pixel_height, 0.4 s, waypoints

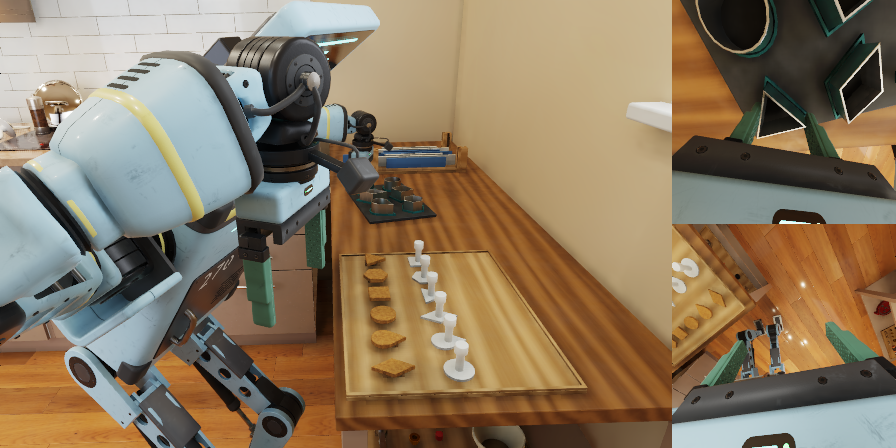R -52 253 425, 0 100 0, -37 0 -93, 110. L 78 507 1487, 0 100 1, -31 1 -95, 57. Base. Camera 549, -1 40 92, 100 2 0

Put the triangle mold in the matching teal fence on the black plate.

R292282296 L361184040500500500515 B500500500
